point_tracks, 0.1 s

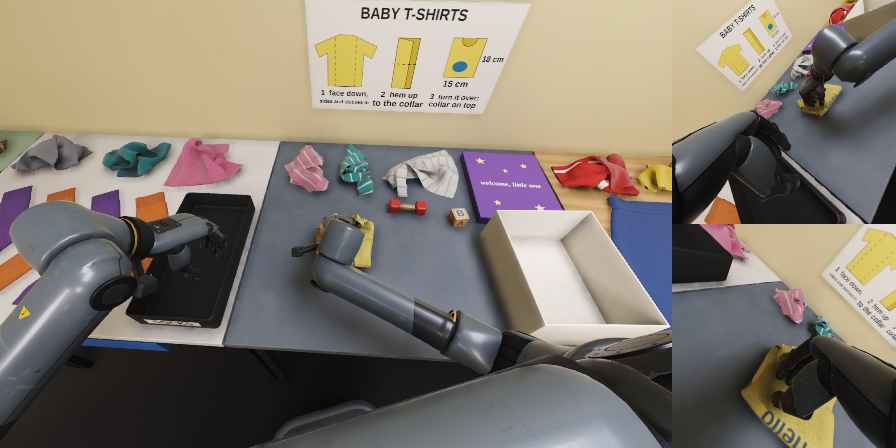R -9 57 756, 1 58 82, -5 -81 58, 17, tips 17 31 123, 25 63 124, 6 65 124, -14 63 121. L -237 68 528, 1 61 79, -47 70 -53, 36, tips 16 -20 124, 26 -72 125, 6 -73 125, -15 -73 121. Base. Head -14 53. Camera 663, 0 -61 -79
0: (330.3, 217.7, 0.659)
1: (331.9, 251.0, 0.746)
2: (331.2, 239.0, 0.767)
3: (0.017, 0.031, 0.123)
4: (0.025, 0.063, 0.124)
5: (0.006, 0.065, 0.124)
6: (-0.014, 0.063, 0.121)
10: (176.2, 219.9, 0.433)
11: (194.5, 272.5, 0.513)
12: (216.1, 248.9, 0.543)
13: (0.016, -0.020, 0.124)
14: (0.026, -0.072, 0.125)
15: (0.006, -0.073, 0.125)
16: (-0.015, -0.073, 0.121)
base: (0.000, 0.000, 0.000)
head: (-0.248, 0.918)

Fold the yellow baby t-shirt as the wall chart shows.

0: (330.3, 216.6, 0.661)
1: (332.0, 252.5, 0.744)
2: (331.1, 235.2, 0.775)
3: (0.018, 0.021, 0.124)
4: (0.026, 0.072, 0.125)
5: (0.006, 0.072, 0.125)
6: (-0.014, 0.068, 0.121)
10: (176.3, 219.8, 0.433)
11: (194.5, 272.4, 0.514)
12: (216.1, 248.8, 0.543)
15: (0.006, -0.072, 0.125)
